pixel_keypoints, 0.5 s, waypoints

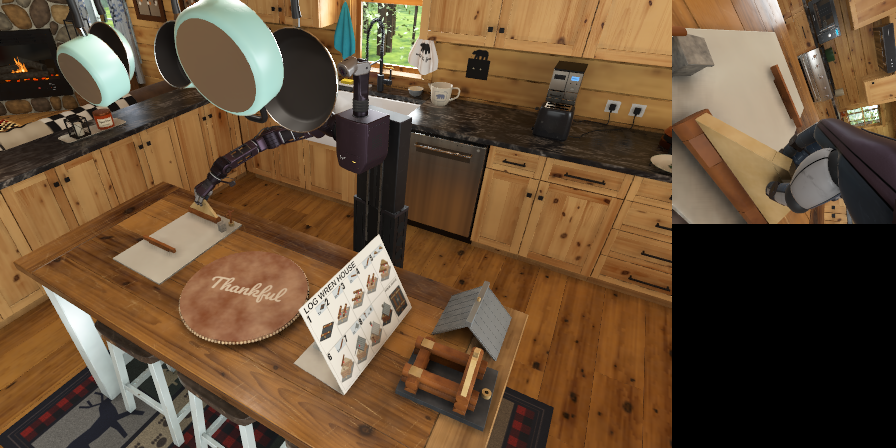R -607 -98 1941, -39 63 68, -52 45 -72, 10, tips 13 28 104, 19 51 105, 6 51 105, -8 34 52, -17 33 47. Base. Camera 2043, -1 -82 -58

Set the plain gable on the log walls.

R367414470362442466359445471t501511496i500494498m499494498r500500497l500500497 B500500500
